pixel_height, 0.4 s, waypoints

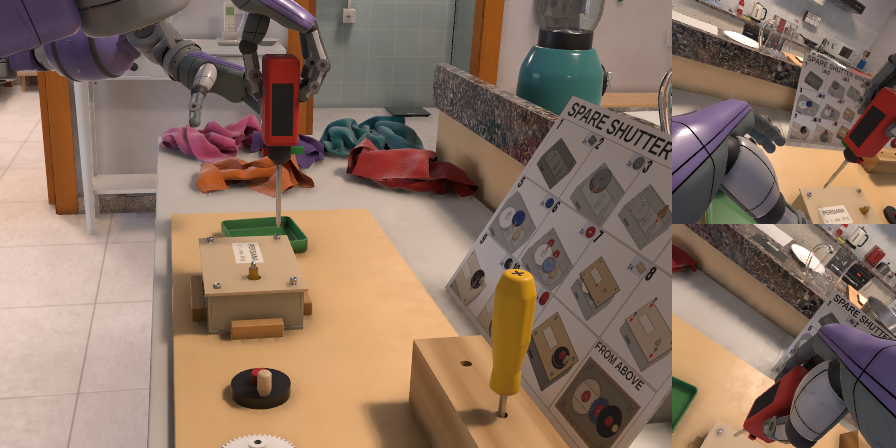R -62 178 997, -2 100 -1, 98 2 20, 36, tips 15 20 124, 22 71 126, 4 71 125, -12 71 122. L -141 247 1131, 16 54 -82, -98 1 -19, 85, tips 15 3 125, 21 -97 125, 4 -97 126, -13 -97 122. Base. Camera 445, 1 33 94, 100 -3 0

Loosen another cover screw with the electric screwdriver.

R278092259500500499485t503543482i498475492m501486495r500494499 L229118198500500500499t500500499i500500501m500500500r500500500 B500500500
